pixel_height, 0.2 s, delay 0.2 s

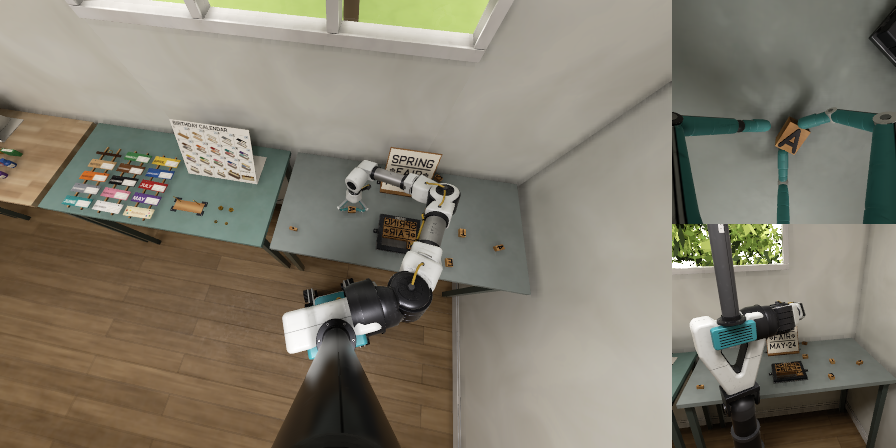R 83 1125 529, 0 100 0, -5 0 -100, 43, tips 0 -27 171, 25 13 173, -25 13 173. Base. Camera 1124, 0 93 36, 100 0 0

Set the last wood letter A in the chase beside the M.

R351206015500500500485t500500500i495499499m504500499 B500500500
